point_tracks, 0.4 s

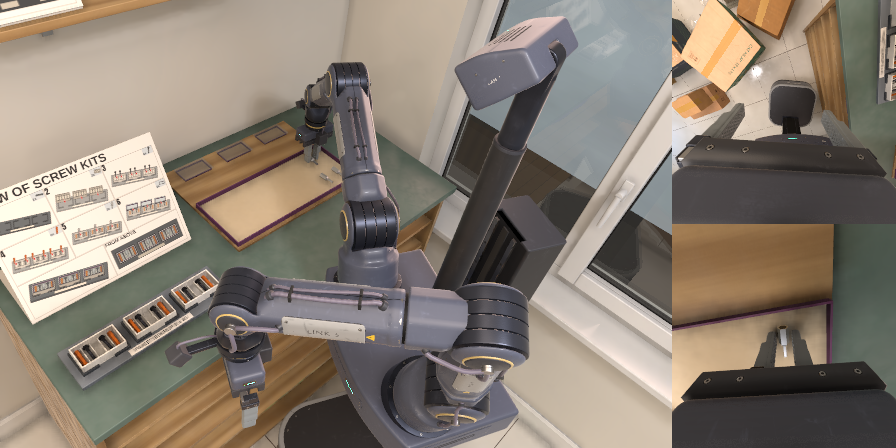R -77 -213 1756, -13 69 71, 76 -39 52, 21. L -152 254 874, -13 69 71, -35 -70 62, 110. Base. Camera 1135, 13 -69 -71
0: (314.4, 124.6, 1.671)
1: (305.4, 157.8, 1.745)
2: (315.6, 153.5, 1.766)
10: (238.8, 343.0, 0.789)
11: (229.0, 349.2, 0.914)
12: (248.6, 422.3, 0.833)
base: (0.000, 0.000, 0.000)

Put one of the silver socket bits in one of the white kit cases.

0: (314.4, 124.6, 1.671)
1: (305.8, 157.6, 1.746)
2: (315.3, 153.7, 1.766)
10: (238.9, 342.9, 0.789)
11: (229.0, 349.1, 0.914)
12: (248.6, 422.1, 0.834)
base: (0.000, 0.000, 0.001)
